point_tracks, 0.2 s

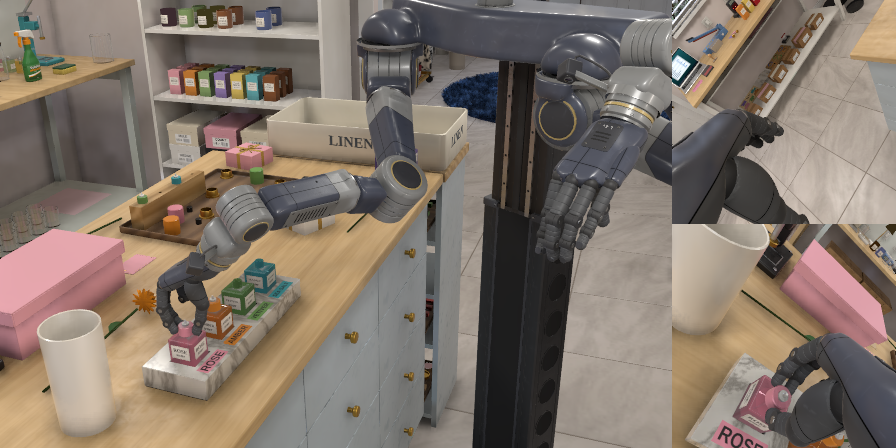R -244 165 1222, 1 91 41, -93 -14 33, 21, tips 15 28 124, 24 64 125, 6 63 125, -10 43 56, -22 42 51. L 291 9 912, 3 91 41, 77 -29 58, 96, tips 15 12 123, 21 -106 124, 4 -106 125, -13 -107 122, -28 -104 102. Base. Camera 737, -3 -91 -40
0: (177.7, 258.6, 1.173)
1: (195.9, 326.8, 1.215)
2: (174.1, 322.2, 1.229)
3: (0.015, 0.028, 0.124)
4: (0.024, 0.064, 0.125)
5: (0.006, 0.063, 0.125)
6: (-0.010, 0.043, 0.056)
7: (-0.022, 0.042, 0.051)
10: (584.7, 135.7, 0.863)
11: (601.5, 217.3, 0.946)
12: (545.7, 245.2, 0.879)
13: (0.015, 0.012, 0.123)
14: (0.021, -0.106, 0.124)
15: (0.004, -0.106, 0.125)
16: (-0.013, -0.107, 0.122)
17: (-0.028, -0.104, 0.102)
base: (0.000, 0.000, 0.000)

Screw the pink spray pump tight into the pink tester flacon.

0: (177.7, 258.5, 1.174)
1: (199.3, 324.6, 1.222)
2: (171.0, 324.4, 1.224)
3: (0.015, 0.026, 0.124)
4: (0.024, 0.067, 0.125)
5: (0.006, 0.067, 0.125)
7: (-0.021, 0.041, 0.052)
10: (584.8, 135.9, 0.864)
11: (601.6, 217.5, 0.946)
12: (545.8, 245.3, 0.879)
